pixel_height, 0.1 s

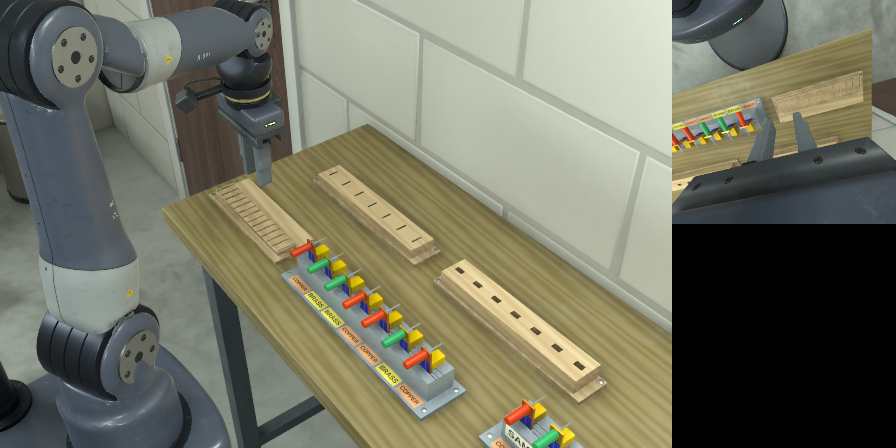R -145 665 963, 0 100 0, -57 0 82, 28. Base. Camera 827, -3 62 78, 100 4 0

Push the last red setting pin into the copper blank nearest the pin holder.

R253163170501500500500 B500500500
